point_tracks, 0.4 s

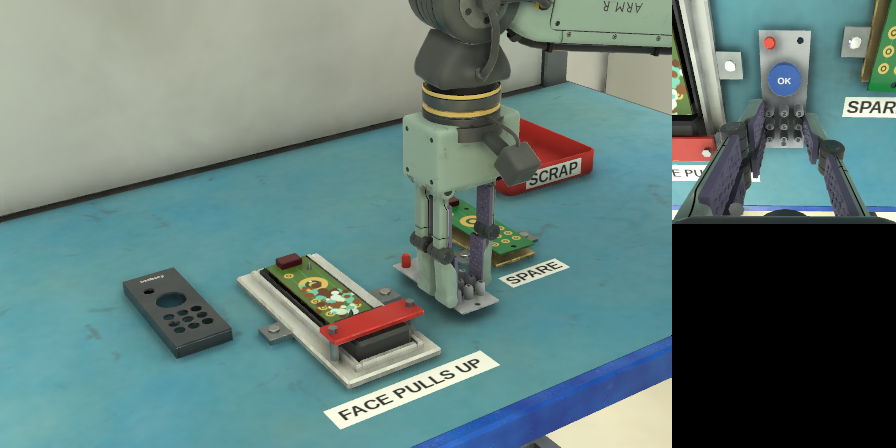R 109 42 840, 4 90 43, 86 -25 44, 33. Camera 1319, -5 -90 -43
0: (459.8, 143.4, 0.788)
1: (433.7, 279.1, 0.828)
2: (482.1, 262.4, 0.852)

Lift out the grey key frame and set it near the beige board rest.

0: (460.1, 158.4, 0.794)
1: (427.1, 294.9, 0.830)
2: (489.3, 273.2, 0.860)
